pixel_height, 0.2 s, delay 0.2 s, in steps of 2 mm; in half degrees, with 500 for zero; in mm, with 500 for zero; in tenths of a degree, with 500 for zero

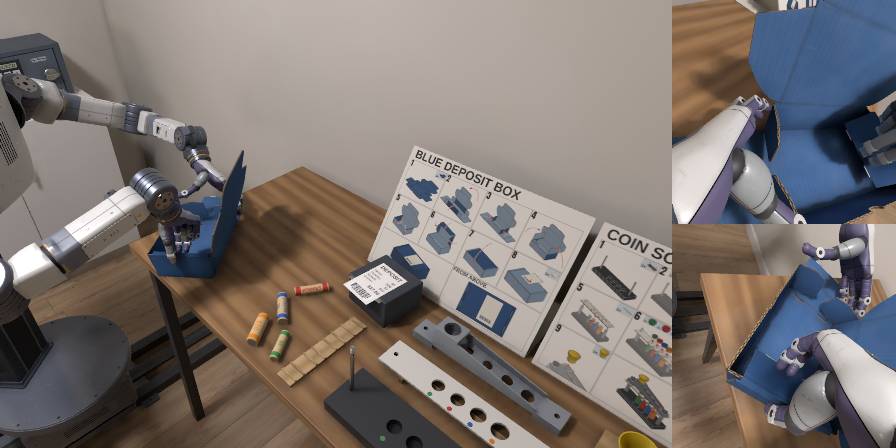R -374 716 884, -1 98 -20, 7 20 98, 40, tips 15 20 124, 23 74 125, 6 75 124, -10 43 56, -22 42 51. L -350 716 1076, -20 56 -81, -97 -22 9, 96, tips 15 37 106, 21 -131 106, 4 -130 108, -13 -131 104, -30 -122 87. Base. Camera 1553, 0 58 81, 100 0 0

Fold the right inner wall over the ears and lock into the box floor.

R178254416499500500485t501515497i499492499m499492499r500500500l500499501 L205209415495510491500t500500500i501502501m500500500r500500501l499497497 B500500500
